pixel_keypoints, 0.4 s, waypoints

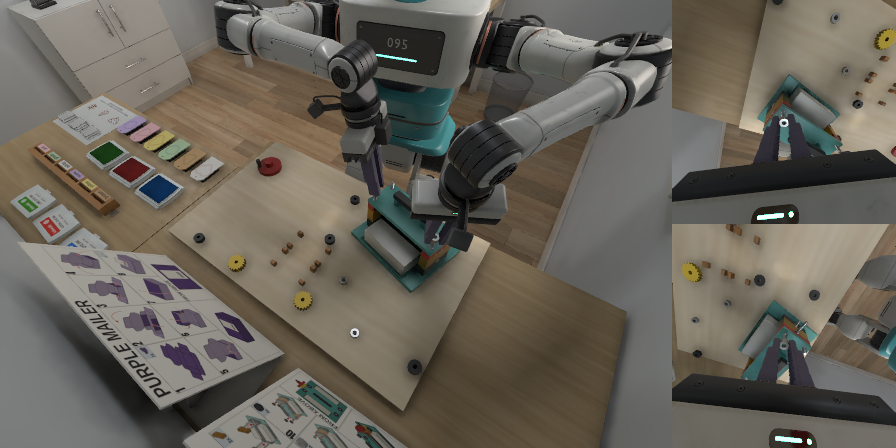R 88 -84 675, 24 63 74, 38 -76 53, 16. L 192 24 593, 8 41 91, -99 -7 12, 16. Base. Camera 681, -5 -59 -81

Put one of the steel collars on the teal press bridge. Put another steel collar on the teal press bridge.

R530375504537447510540438497 L614477502592518500603520503 B500500500
